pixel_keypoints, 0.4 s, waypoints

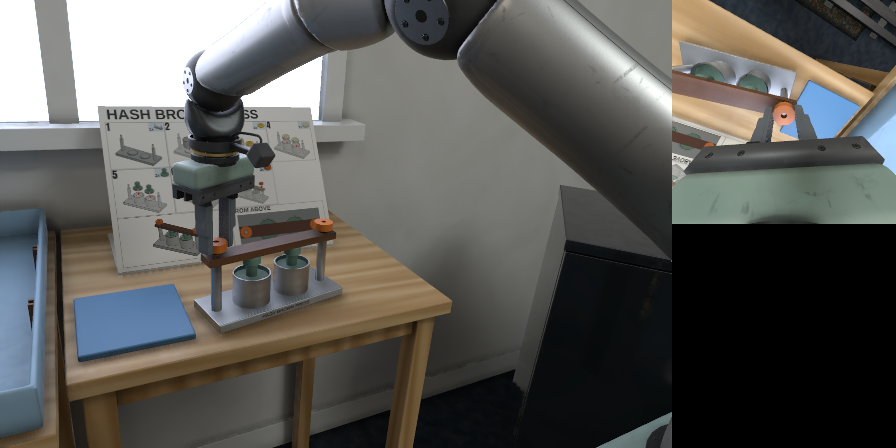R -172 25 719, -8 93 36, -53 27 -81, 30. Base. Camera 421, 8 -93 -36

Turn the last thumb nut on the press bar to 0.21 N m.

R379403500395516506364534494 B500501500
